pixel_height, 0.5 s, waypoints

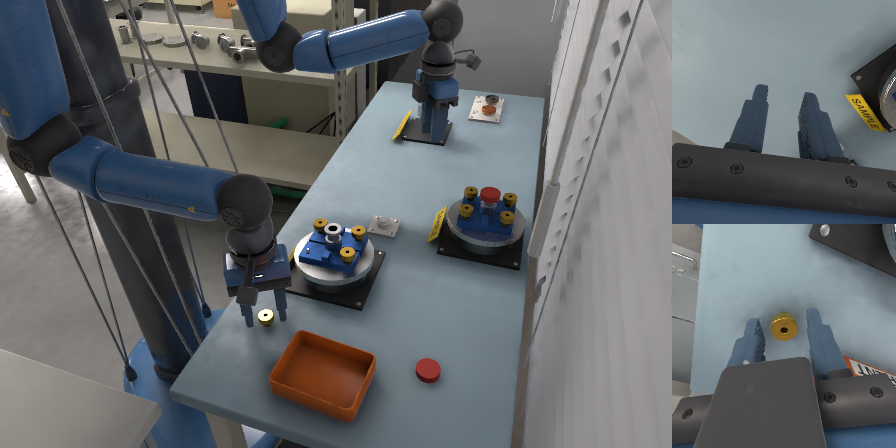R -137 618 552, 0 100 0, 98 0 20, 42. L 185 514 953, 0 100 0, 31 0 -95, 31. Base. Camera 643, -2 62 78, 100 4 0

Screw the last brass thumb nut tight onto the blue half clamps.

R265312025500500500458 L432130130 B500500500
